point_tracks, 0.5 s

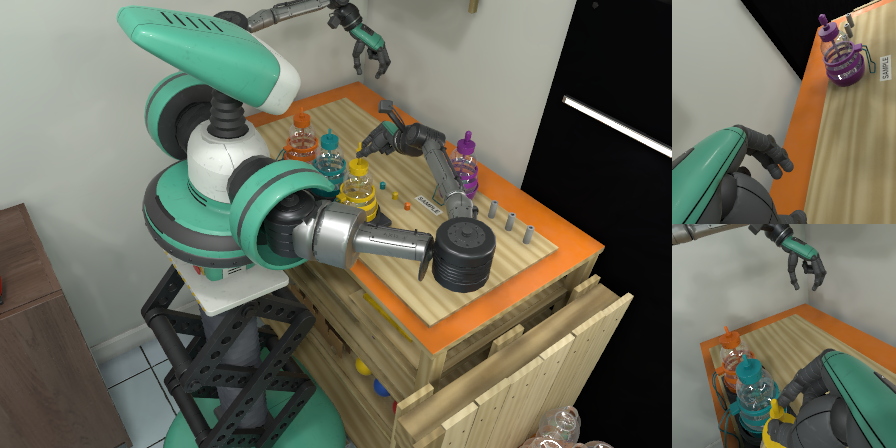R 62 -175 1331, -69 40 60, 22 -67 71, 3, tips 15 35 125, 16 61 126, 6 44 66, -10 42 59, -22 41 53. L 97 -445 1639, -2 75 66, -96 -18 19, 40, tips 15 -19 124, 23 -74 125, 6 -74 125, -10 -40 66, -21 -39 59. Base. Camera 1848, 2 -75 -66
0: (399.5, 123.5, 1.259)
1: (360.3, 152.2, 1.323)
2: (362.1, 146.6, 1.339)
3: (0.015, 0.035, 0.125)
4: (0.016, 0.061, 0.126)
5: (0.006, 0.044, 0.066)
6: (-0.010, 0.042, 0.059)
7: (-0.022, 0.041, 0.053)
10: (370.4, 30.7, 1.560)
11: (358.1, 69.5, 1.645)
12: (378.1, 72.2, 1.634)
13: (0.015, -0.019, 0.124)
14: (0.023, -0.074, 0.125)
15: (0.006, -0.074, 0.125)
16: (-0.010, -0.040, 0.066)
17: (-0.021, -0.039, 0.059)
base: (0.000, 0.000, 0.000)

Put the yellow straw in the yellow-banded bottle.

0: (398.3, 133.6, 1.276)
1: (359.8, 161.1, 1.341)
2: (361.4, 156.1, 1.355)
3: (0.015, 0.040, 0.123)
4: (0.016, 0.056, 0.124)
7: (-0.021, 0.041, 0.053)
10: (370.4, 30.7, 1.560)
11: (358.1, 69.4, 1.645)
12: (378.1, 72.2, 1.633)
13: (0.015, -0.020, 0.124)
14: (0.023, -0.075, 0.125)
16: (-0.011, -0.040, 0.066)
17: (-0.021, -0.040, 0.060)
